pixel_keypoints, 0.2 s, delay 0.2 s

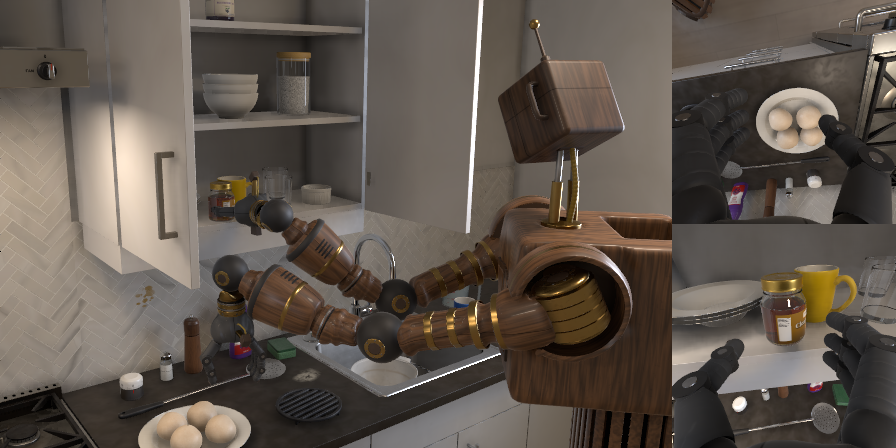R -257 -43 1721, -53 -10 84, 85 -13 51, 84, tips 0 -52 145, 23 50 147, 0 50 146, -23 50 146. L -224 326 1471, -2 96 28, -92 10 -38, 73, tips 0 46 145, 23 -44 146, 0 -44 146, -23 -45 146. Camera 918, 1 -97 -23

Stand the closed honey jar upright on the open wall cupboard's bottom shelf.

done
